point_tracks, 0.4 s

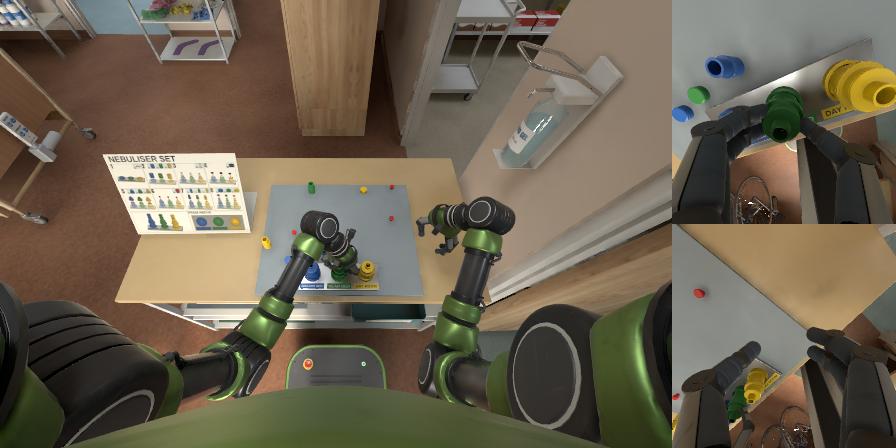R 288 50 805, 0 49 87, 70 63 -35, 51, tips 0 -35 145, 12 33 146, -12 33 147. L 13 138 847, -4 45 89, 88 45 -19, 30, tips 0 23 144, 12 -24 146, -12 -24 146. Base. Head 0 60. Camera 1712, 0 -50 -87
0: (444.9, 219.4, 0.701)
1: (421.0, 232.0, 0.818)
2: (440.3, 247.1, 0.793)
3: (0.000, -0.035, 0.145)
4: (0.012, 0.033, 0.146)
5: (-0.012, 0.033, 0.147)
10: (341.3, 253.0, 0.740)
11: (346.0, 270.2, 0.842)
12: (332.2, 262.6, 0.852)
13: (0.000, 0.023, 0.144)
14: (0.012, -0.024, 0.146)
15: (-0.012, -0.024, 0.146)
base: (0.000, 0.000, 0.000)
head: (0.000, 1.050)

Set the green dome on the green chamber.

0: (444.8, 219.2, 0.701)
1: (421.0, 231.8, 0.818)
2: (440.3, 247.0, 0.793)
4: (0.012, 0.032, 0.146)
10: (340.1, 253.1, 0.738)
11: (344.2, 272.8, 0.835)
12: (333.4, 260.2, 0.854)
13: (0.000, 0.025, 0.144)
14: (0.012, -0.026, 0.146)
15: (-0.012, -0.027, 0.146)
head: (-0.002, 1.050)
